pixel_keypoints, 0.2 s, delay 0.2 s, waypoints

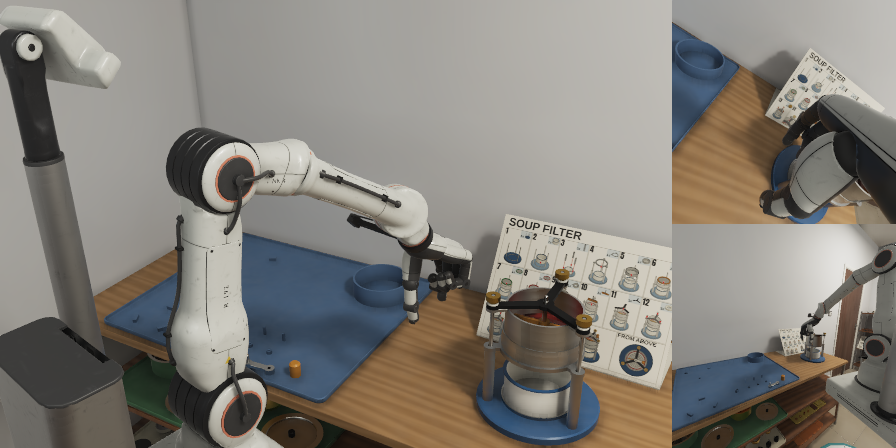R 188 159 1526, 4 91 42, 64 -34 69, 54, tips 21 14 177, 22 116 178, 9 62 106, -14 57 94, -30 56 84. Base. Camera 1036, -4 -90 -42

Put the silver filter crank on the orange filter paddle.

R549562528542645533556630522t501515482i502481479m500500500r500500500l500500500 B500499500
